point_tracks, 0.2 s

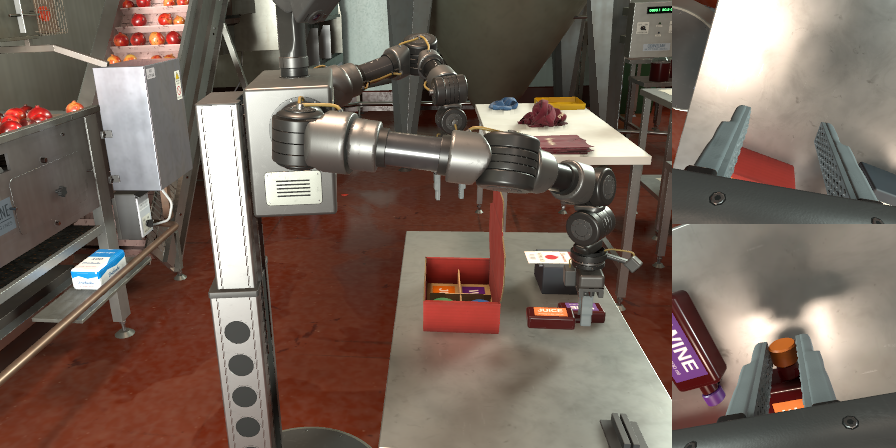R 524 195 1300, 8 93 35, -21 36 -91, 21. L 314 -81 1710, 4 94 33, 100 -6 4, 55. Base. Camera 705, -4 -94 -34
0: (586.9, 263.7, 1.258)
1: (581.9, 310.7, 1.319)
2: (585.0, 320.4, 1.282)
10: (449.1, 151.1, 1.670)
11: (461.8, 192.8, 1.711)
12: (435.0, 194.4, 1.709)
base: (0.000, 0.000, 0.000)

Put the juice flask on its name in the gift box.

0: (568.4, 266.9, 1.220)
1: (566.7, 316.1, 1.275)
2: (566.7, 321.3, 1.258)
10: (449.0, 151.0, 1.669)
11: (461.7, 192.8, 1.710)
12: (434.9, 194.3, 1.707)
